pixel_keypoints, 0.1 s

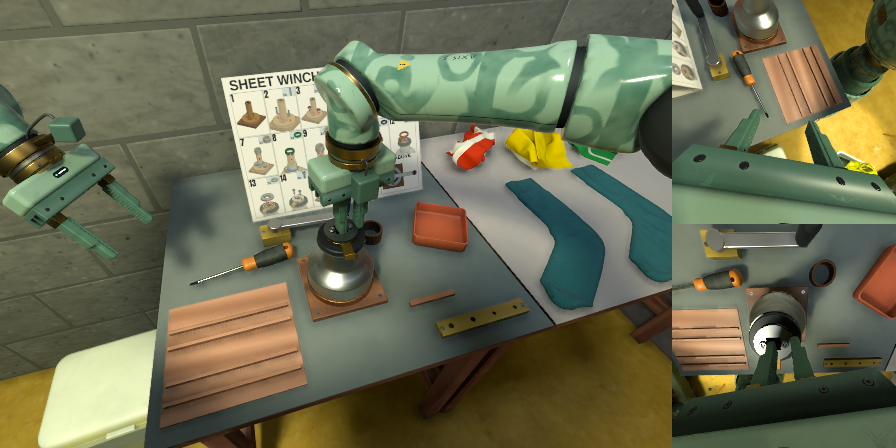R 22 -3 500, 0 70 72, 89 -33 32, 20. L -308 13 468, 56 68 48, -27 69 -67, 63. Base. Head 6 46. Camera 1295, 0 -70 -72

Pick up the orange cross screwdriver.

R516386479502493483524480483 L211419499 B500500500 E501500
